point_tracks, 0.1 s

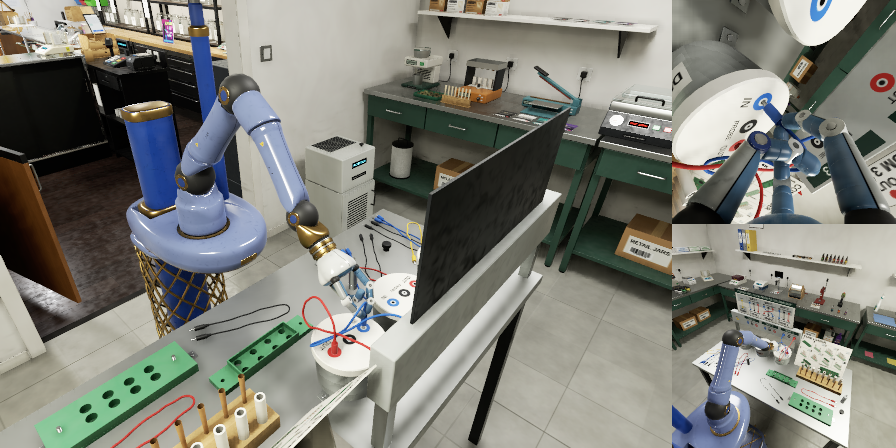R 60 191 915, 54 83 -14, 50 -45 -74, 15, tips 0 28 102, 8 1 143, -9 1 143. Base. Camera 794, 2 -86 -51
0: (332.6, 264.3, 0.931)
1: (358.0, 312.9, 0.927)
2: (366.7, 308.2, 0.902)
3: (0.000, 0.028, 0.102)
4: (0.008, 0.001, 0.143)
5: (-0.009, 0.001, 0.143)
base: (0.000, 0.000, 0.000)

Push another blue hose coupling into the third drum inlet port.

0: (332.2, 265.4, 0.933)
1: (359.3, 312.9, 0.924)
2: (364.4, 310.1, 0.909)
4: (-0.003, 0.000, 0.137)
5: (0.001, 0.000, 0.138)
